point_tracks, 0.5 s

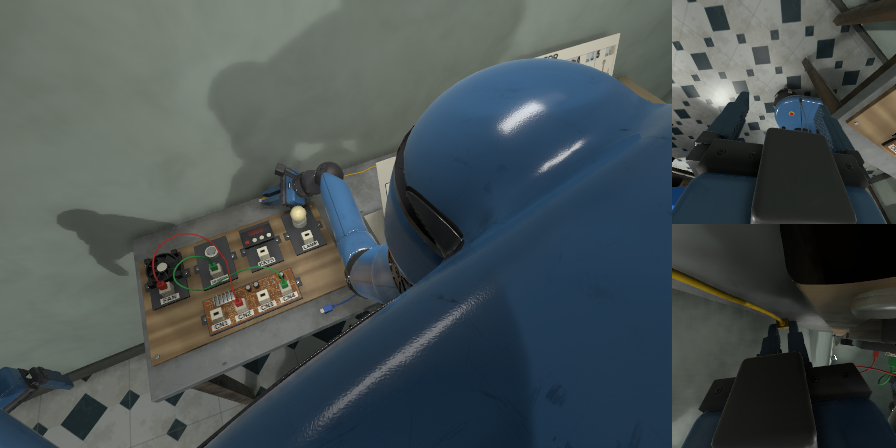R -202 -76 965, -83 21 52, 6 95 -30, 15. L -566 344 620, 0 54 84, 66 -64 40, 94. Base. Head -49 58. Camera 798, 0 -54 -84
0: (297.9, 186.1, 0.903)
1: (266.7, 191.7, 0.970)
2: (266.7, 202.7, 0.960)
10: (-21.8, 399.1, 0.518)
11: (66.3, 379.4, 0.643)
12: (4.5, 431.2, 0.597)
base: (0.000, 0.000, 0.000)
head: (-0.854, 1.004)

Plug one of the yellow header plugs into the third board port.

0: (293.3, 171.9, 0.828)
1: (261.6, 183.7, 0.898)
2: (262.6, 190.6, 0.894)
10: (-22.0, 399.2, 0.518)
11: (66.2, 379.4, 0.642)
12: (4.3, 431.3, 0.596)
